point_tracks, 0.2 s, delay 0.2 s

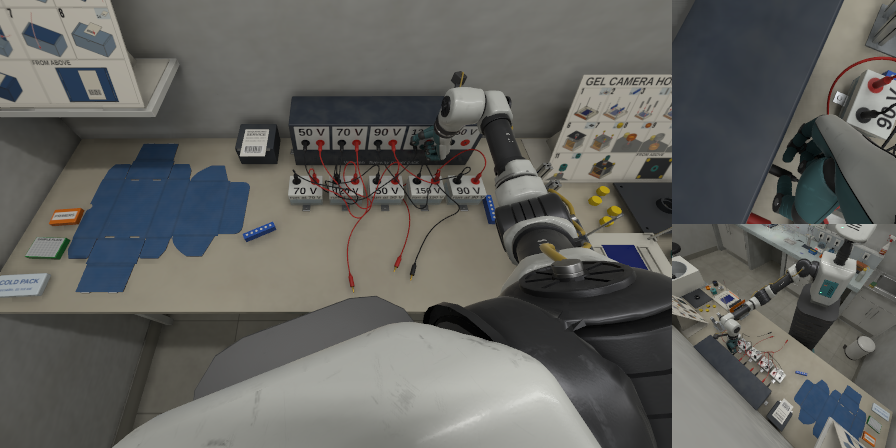R 237 -230 828, -61 5 79, 77 29 57, 7, tips 13 31 107, 18 62 109, 7 44 64, -10 43 57, -22 41 51. Base. Head -20 60. Camera 713, 0 -49 -87
0: (453.7, 132.8, 0.733)
1: (412.6, 143.1, 0.820)
2: (418.1, 147.2, 0.836)
3: (0.013, 0.031, 0.107)
4: (0.018, 0.062, 0.109)
5: (0.007, 0.044, 0.064)
6: (-0.010, 0.043, 0.057)
7: (-0.022, 0.041, 0.051)
base: (0.000, 0.000, 0.000)
head: (-0.350, 1.051)

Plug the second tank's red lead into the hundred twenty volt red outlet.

0: (466.4, 131.5, 0.690)
1: (421.3, 142.2, 0.776)
2: (427.3, 146.9, 0.793)
3: (0.017, 0.030, 0.107)
4: (0.017, 0.064, 0.108)
5: (0.006, 0.044, 0.073)
6: (-0.010, 0.039, 0.063)
7: (-0.021, 0.039, 0.056)
